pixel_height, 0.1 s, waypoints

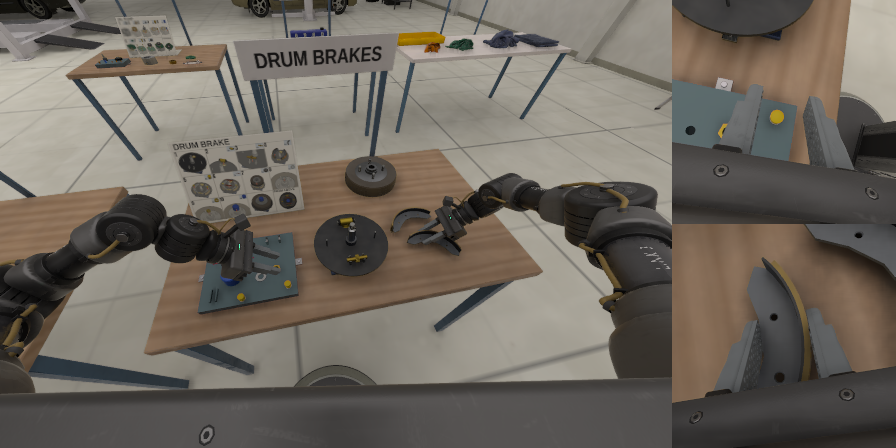R 311 640 461, -69 72 -8, -12 0 99, 37. L -158 510 283, 68 72 14, 20 0 -98, 35. Base. Head -1 51. Camera 644, 0 78 63, 100 0 0

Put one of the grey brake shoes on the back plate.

R423233019499500502490 L273262135500501500500 B500500500 E496501
